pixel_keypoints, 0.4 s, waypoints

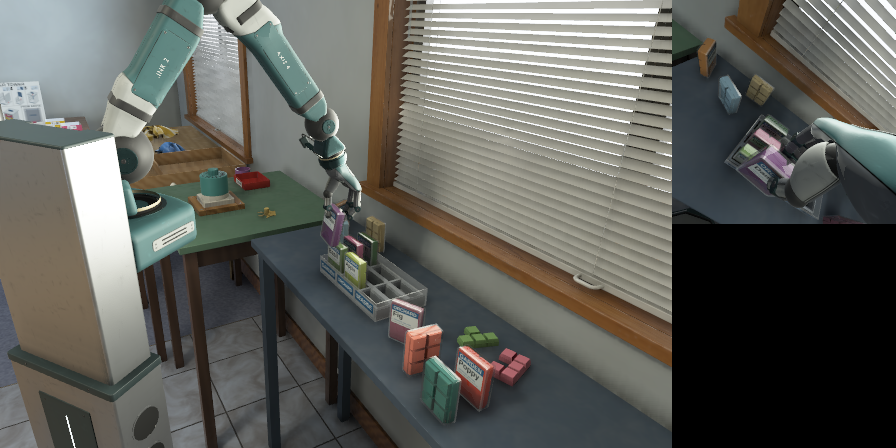R -2 -23 1195, -31 91 29, 87 15 47, 19, tips 15 31 123, 21 65 124, 4 66 125. Base. Camera 643, 2 -92 -39

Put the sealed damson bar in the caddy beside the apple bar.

R542418488527491486536491481t502521493i500484495m500491497
